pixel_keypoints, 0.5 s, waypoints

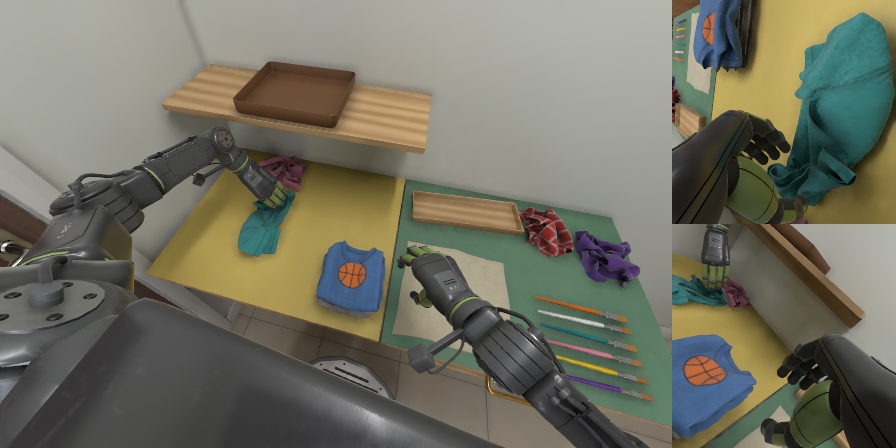R 150 112 515, -10 25 96, -26 -94 21, 48, tips 15 15 124, 21 78 126, 4 78 125, -13 79 122, -28 81 110. L -213 -90 799, 9 13 99, -70 -70 16, 50, tips 15 -14 124, 21 -79 125, 4 -79 125, -13 -80 121, -27 -82 109. Base. Head 20 55. Camera 679, 0 -58 -82

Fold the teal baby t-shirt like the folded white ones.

R601576501578603502567558499t500500500m500500500l500500500 L405424442411439449430460447t500501500i500499500m500500500r500500500l500500500
